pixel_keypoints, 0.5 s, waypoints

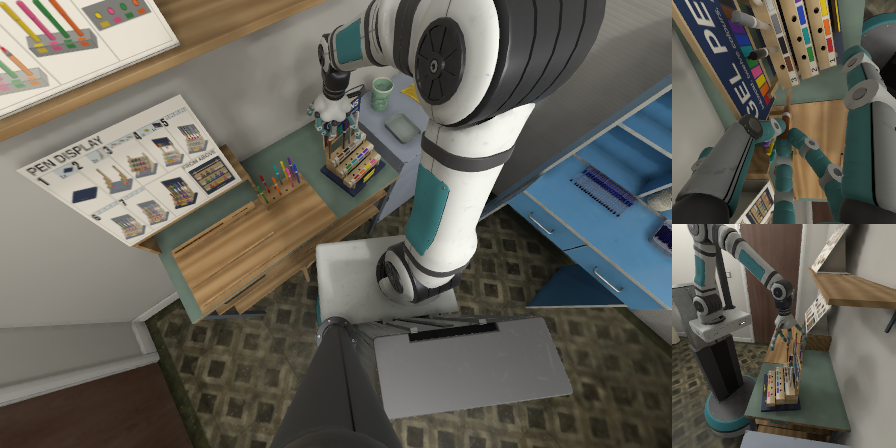R -20 -306 734, -9 28 96, -44 85 -29, 6, tips 0 -11 147, 90 -30 145, 7 9 147, -6 8 147, -89 -29 145. Base. Camera 1706, 0 -36 -93

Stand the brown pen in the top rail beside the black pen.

R506304529502345523500351527t500507496i499501500m496495496r505493496l500500500 B500500500
